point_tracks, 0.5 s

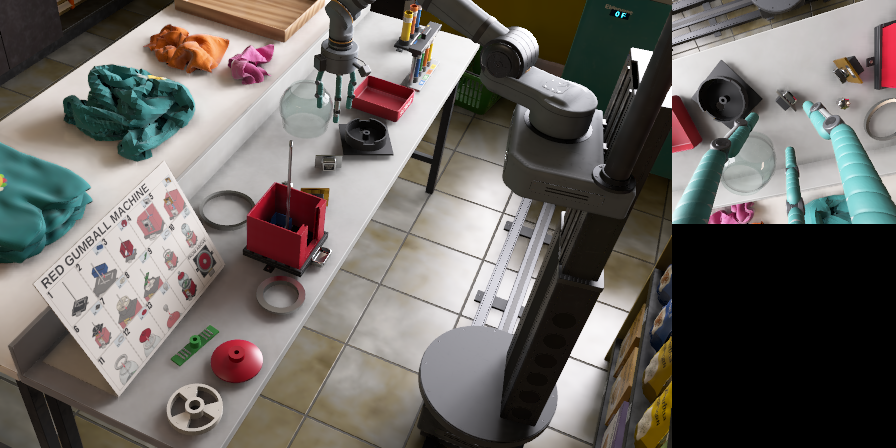R -4 -324 2050, -7 74 67, 7 67 -74, 79. Base. Camera 1362, 8 -73 -68
0: (336.9, 70.5, 1.970)
1: (332.6, 98.3, 2.087)
2: (334.9, 117.9, 2.013)
base: (0.000, 0.000, 0.000)

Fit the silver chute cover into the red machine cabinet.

0: (336.0, 71.1, 1.967)
1: (331.9, 98.7, 2.085)
2: (334.1, 118.5, 2.012)
base: (0.000, 0.002, 0.000)
